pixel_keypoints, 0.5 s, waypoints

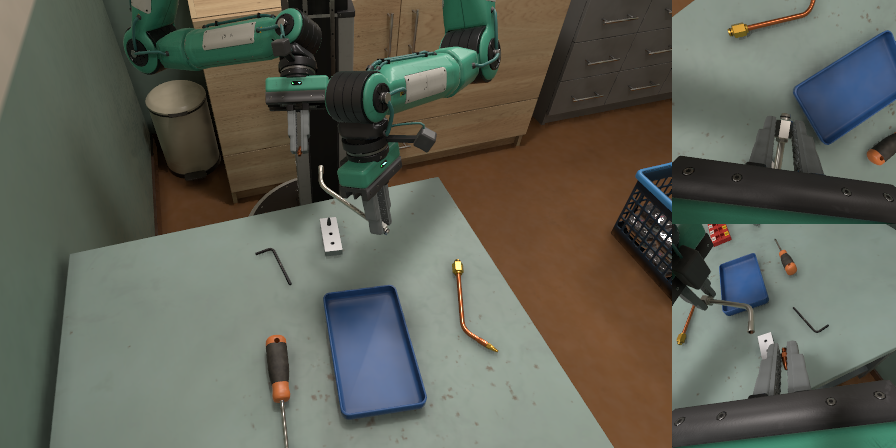R -65 -138 869, 3 99 -10, -100 3 4, 8. L 72 -3 791, 20 84 51, -54 53 -66, 19. Camera 1505, -1 -68 -73

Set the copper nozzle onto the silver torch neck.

R457278487468375491457376490 L520400497524504511530494497
